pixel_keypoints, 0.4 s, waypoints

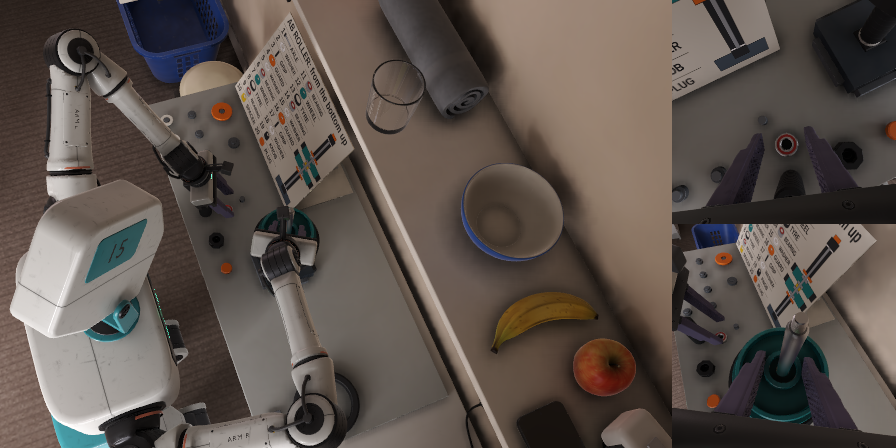R -108 12 1461, -2 -25 97, 98 17 6, 48. L -275 -55 1650, 25 35 90, 8 92 -38, 53. Base. Camera 1586, 13 -39 -91

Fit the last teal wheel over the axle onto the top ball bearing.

R448528500434502500469511500 L372438500 B500500500
